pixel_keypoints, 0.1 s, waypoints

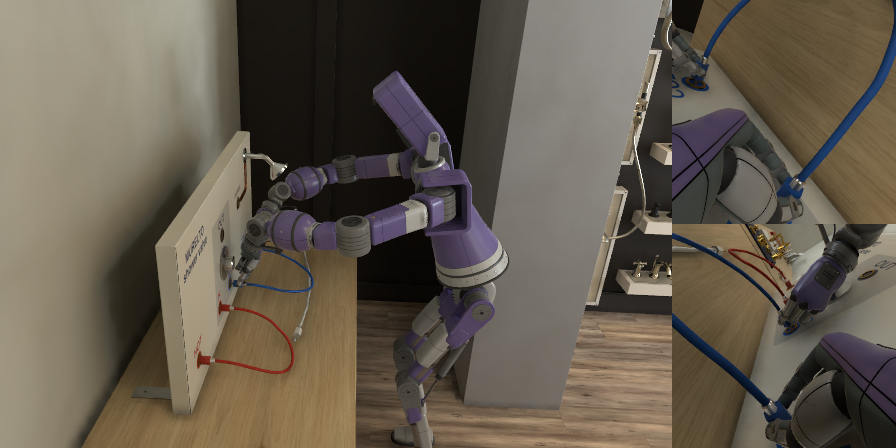R -290 80 2015, -47 87 18, -8 16 -98, 5, tips 16 34 124, 16 62 125, 7 45 63, -10 43 56. L -300 182 1797, -49 87 0, -1 -1 -100, 5, tips 17 -32 124, 17 -60 125, 6 -45 62, -10 -42 56. Base. Camera 1875, 3 -91 -42

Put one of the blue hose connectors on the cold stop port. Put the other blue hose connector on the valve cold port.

R433488499418532502416535497t501498500i501502500m500500500r500500500 L423536499403587496405585502t500502500i499499500m500500500r500500500 B500500500
